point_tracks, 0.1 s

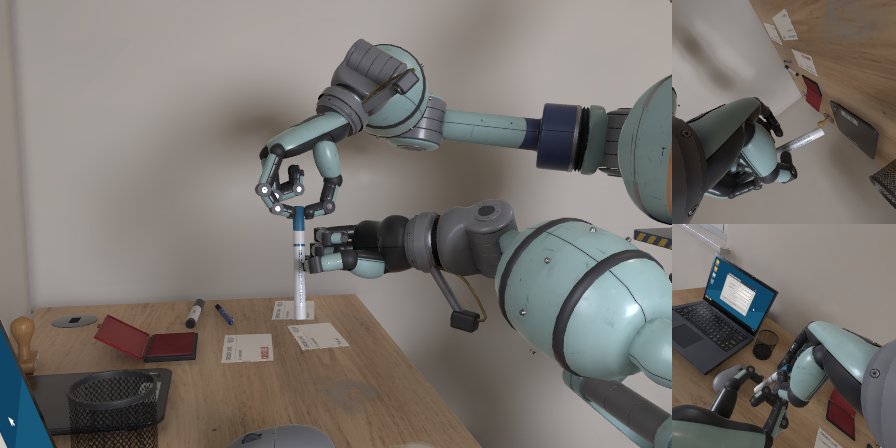R -44 -2 741, -2 100 -7, -91 -4 -41, 2, tips 19 33 107, 18 57 108, 6 45 63, -10 43 56. L -45 45 744, -99 8 -15, 15 1 -99, 15, tips 17 -25 106, 18 -68 108, 6 -44 73, -10 -41 65. Camera 340, 0 -99 -15
0: (298.0, 116.3, 0.750)
1: (304.9, 221.4, 0.746)
2: (286.5, 220.6, 0.737)
3: (0.019, 0.033, 0.107)
4: (0.018, 0.057, 0.108)
5: (0.006, 0.045, 0.063)
6: (-0.010, 0.043, 0.056)
10: (398.4, 253.6, 0.762)
11: (297.2, 263.5, 0.727)
12: (294.4, 261.4, 0.762)
13: (0.017, -0.025, 0.106)
14: (0.018, -0.068, 0.108)
15: (0.006, -0.044, 0.073)
16: (-0.010, -0.041, 0.065)

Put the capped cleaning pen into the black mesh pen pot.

0: (285.3, 117.7, 0.733)
1: (287.7, 225.4, 0.730)
2: (270.7, 224.1, 0.722)
3: (0.019, 0.036, 0.105)
4: (0.019, 0.052, 0.106)
5: (0.006, 0.044, 0.066)
6: (-0.010, 0.042, 0.059)
10: (417.1, 252.7, 0.762)
11: (316.7, 262.6, 0.726)
12: (313.0, 260.6, 0.761)
13: (0.018, -0.025, 0.107)
14: (0.017, -0.068, 0.108)
15: (0.006, -0.044, 0.074)
16: (-0.010, -0.040, 0.066)
